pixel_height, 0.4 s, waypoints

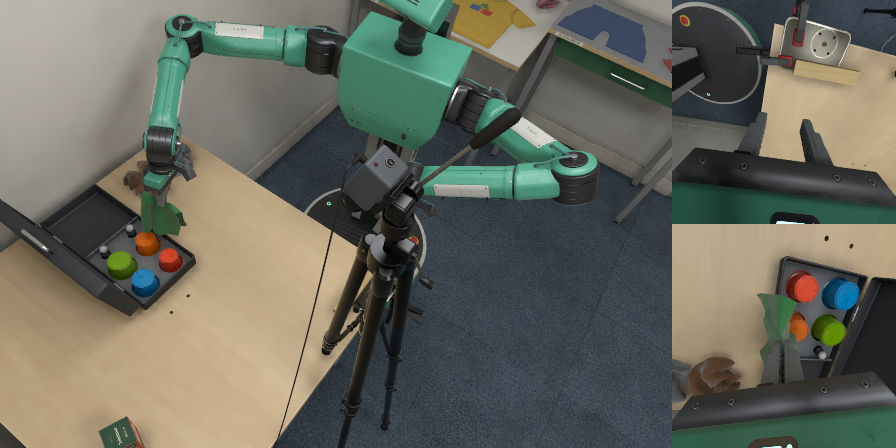R -373 1214 912, -11 98 -18, -24 -21 -95, 3. L 256 1172 852, -17 98 6, -54 -4 -84, 43. Base. Camera 1418, 9 81 58, 99 -11 0

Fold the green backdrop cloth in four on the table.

R128195211486519505501 L381222246 B500500500
